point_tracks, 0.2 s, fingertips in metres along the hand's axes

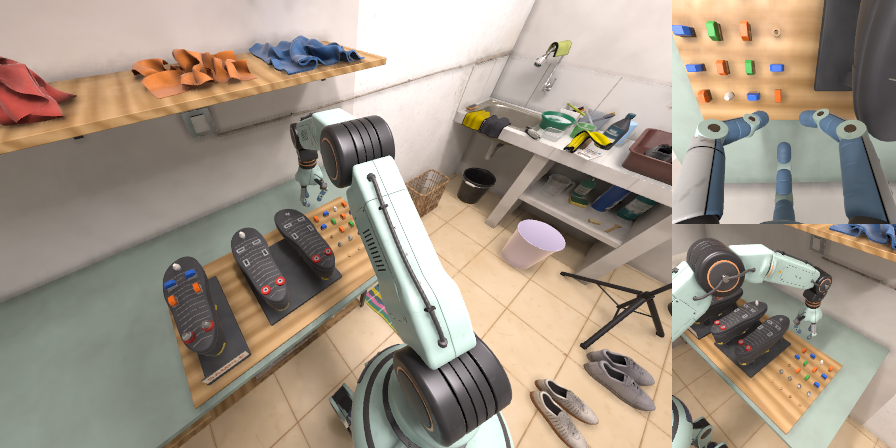R -95 -96 853, -1 67 74, -99 9 -9, 41, tips 0 -29 146, 25 14 147, -25 14 146. Base. Camera 714, 0 -67 -75
0: (307.5, 171.1, 0.765)
1: (318.2, 197.1, 0.856)
2: (302.1, 198.3, 0.850)
3 thumb: (0.000, -0.029, 0.146)
4 index: (0.025, 0.014, 0.147)
5 middle: (-0.025, 0.014, 0.146)
base: (0.000, 0.000, 0.000)

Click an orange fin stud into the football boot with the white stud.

0: (310.8, 181.7, 0.806)
1: (320.9, 205.2, 0.898)
2: (305.3, 206.5, 0.893)
